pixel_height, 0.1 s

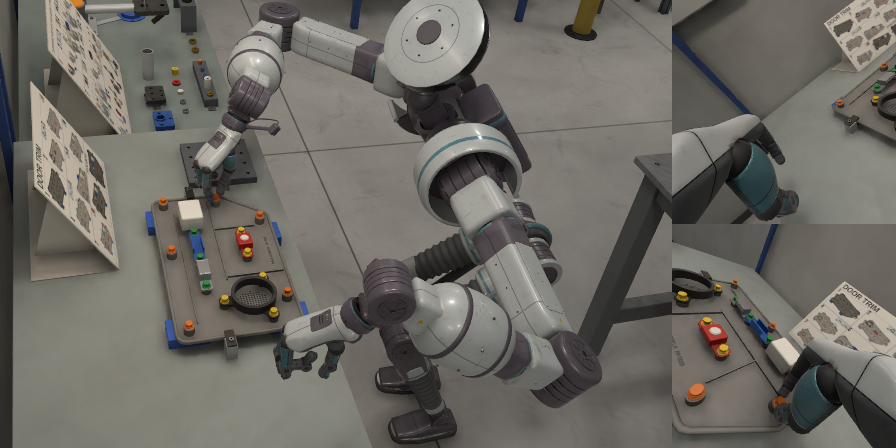R -173 1273 1618, 0 100 0, -73 0 -69, 4, tips 20 40 153, 24 73 156, 9 56 79. L 60 1154 970, -1 100 1, 99 1 12, 29, tips 22 -24 153, 22 -92 155, 9 -54 92. Base. Camera 1348, 6 64 77, 100 -10 0

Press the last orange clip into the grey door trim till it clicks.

R214189080500500500501t501500500i500500499m500500500 L305369194t500500500i500500499m500500500 B500500500
